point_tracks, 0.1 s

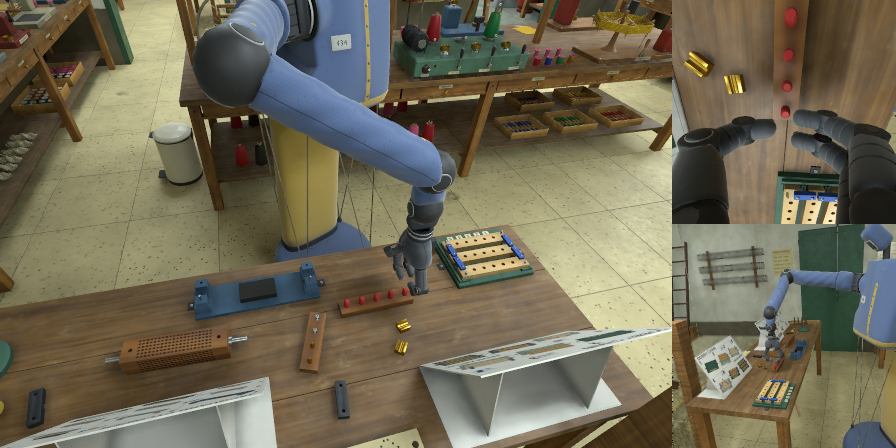R 194 155 1010, -1 73 68, -24 -66 71, 18, tips 0 -21 159, 15 20 160, -15 20 160. Base. Camera 880, 2 -73 -68
0: (414.3, 250.1, 0.928)
1: (409.9, 286.1, 0.997)
2: (404.6, 275.2, 1.023)
3: (0.000, -0.021, 0.159)
4: (0.015, 0.020, 0.160)
5: (-0.015, 0.020, 0.160)
base: (0.000, 0.000, 0.000)

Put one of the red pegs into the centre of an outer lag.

0: (413.5, 252.8, 0.933)
1: (409.2, 288.6, 1.001)
2: (403.8, 277.7, 1.028)
4: (0.015, 0.019, 0.160)
